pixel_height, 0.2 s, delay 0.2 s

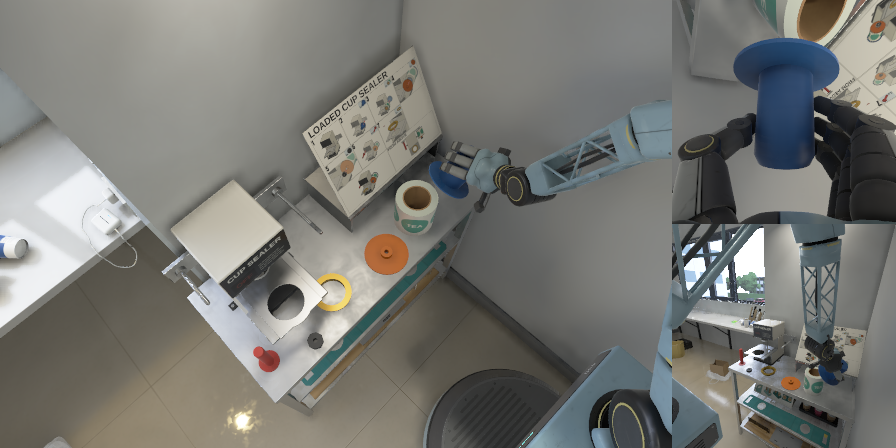R 285 1045 697, -30 67 68, -85 -51 13, 65, tips 0 -43 175, 30 43 178, 0 45 178, -30 38 177. Base. Camera 1281, -6 89 45, 100 7 0

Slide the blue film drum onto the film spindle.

R455169260483524522485t500539487i500476495m500474495r500482496 B500500500
